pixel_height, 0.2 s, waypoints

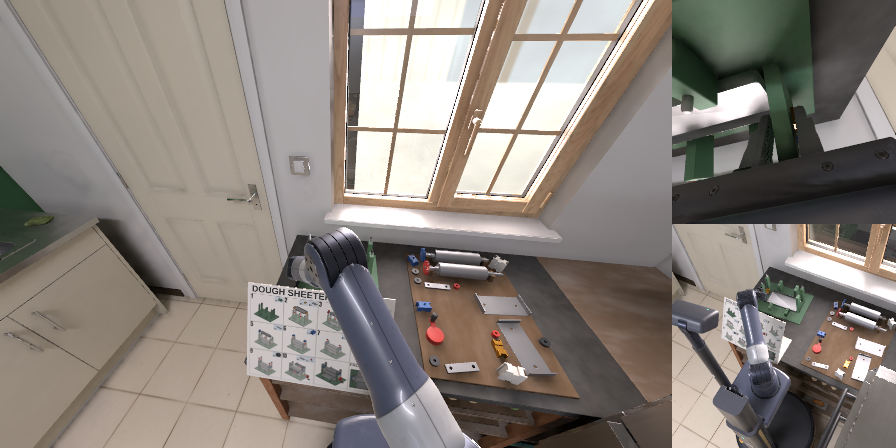R -111 723 627, 4 75 66, -100 0 6, 25. Base. Camera 798, 0 61 79, 100 0 0

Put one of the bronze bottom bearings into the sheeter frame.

R308267074500500500488 B500500500
